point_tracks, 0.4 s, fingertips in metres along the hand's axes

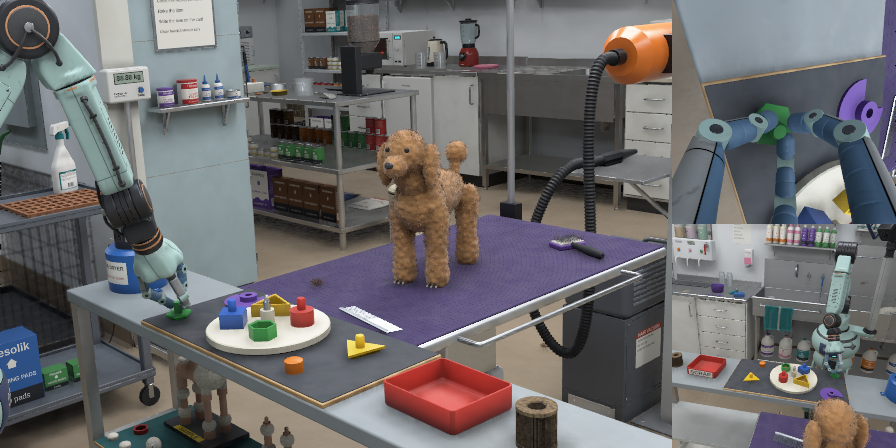R -312 149 1763, 25 74 63, 96 -30 -3, 13, tips 0 -15 146, 11 6 144, -13 9 146. Base. Camera 597, -5 -97 -24
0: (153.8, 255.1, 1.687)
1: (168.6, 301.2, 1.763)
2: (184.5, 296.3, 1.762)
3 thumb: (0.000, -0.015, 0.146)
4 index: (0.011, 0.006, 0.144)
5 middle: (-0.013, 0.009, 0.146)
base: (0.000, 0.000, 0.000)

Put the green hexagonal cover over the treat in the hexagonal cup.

0: (152.4, 236.1, 1.678)
1: (170.4, 282.3, 1.753)
2: (180.2, 279.3, 1.753)
3 thumb: (0.000, -0.008, 0.142)
4 index: (0.006, 0.003, 0.142)
5 middle: (-0.005, 0.000, 0.141)
